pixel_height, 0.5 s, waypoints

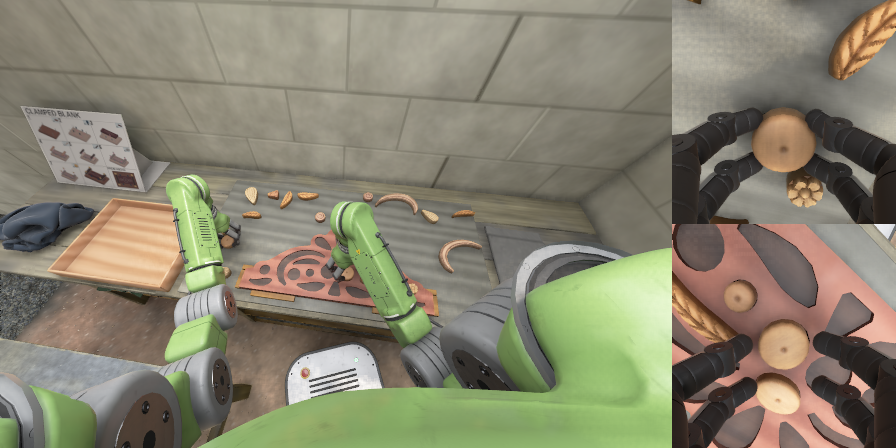R 35 641 272, 0 100 0, -84 0 -54, 42, tips 18 -29 146, 18 29 147, -18 29 147, -18 -29 147. L -381 684 393, -1 100 1, -99 0 -14, 29, tips 19 22 147, 18 -23 147, -18 -23 146, -18 23 146. Base. Camera 725, 0 83 56, 100 0 0

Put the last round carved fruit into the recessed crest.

R352260082500499500499t500500500i500500499m500500499r500500499 L229235082499503500486t500492497i500512496m500510496r500489497 B500500500
